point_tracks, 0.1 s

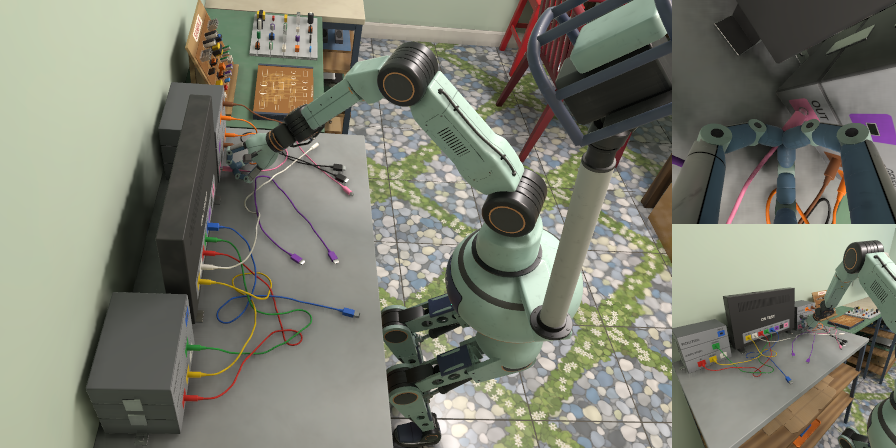R -275 -146 1611, -77 41 49, -28 -91 32, 1, tips 0 -8 133, 7 3 130, -6 7 134. Base. Camera 1123, 9 -68 -73
0: (264.3, 147.4, 1.552)
1: (233.3, 171.9, 1.608)
2: (231.5, 165.2, 1.614)
3: (0.000, -0.008, 0.133)
4: (0.007, 0.003, 0.130)
5: (-0.006, 0.007, 0.134)
base: (0.000, 0.000, 0.000)

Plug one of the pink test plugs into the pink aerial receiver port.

0: (263.0, 147.1, 1.547)
1: (231.2, 170.9, 1.602)
2: (229.6, 164.3, 1.608)
3: (0.000, 0.002, 0.126)
4: (0.000, 0.000, 0.125)
5: (0.007, -0.003, 0.123)
